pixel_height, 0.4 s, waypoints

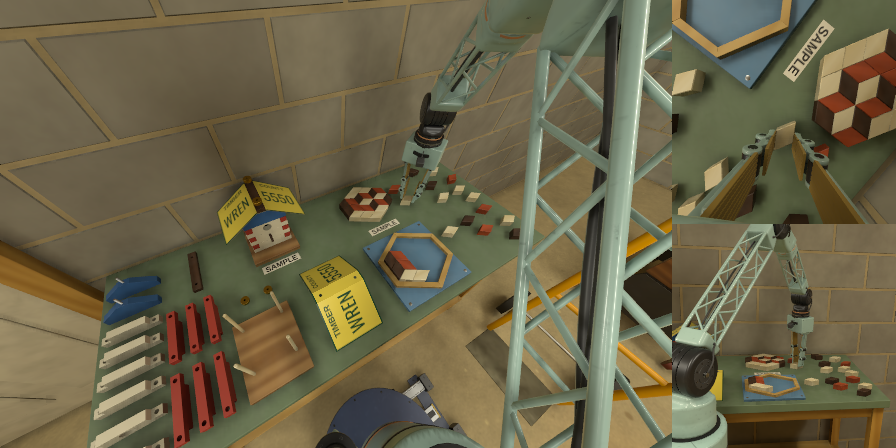R 300 629 679, 0 100 0, -85 0 52, 33. Base. Camera 671, 0 77 64, 100 0 0

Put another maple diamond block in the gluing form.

R410190080500500500490 B500500500
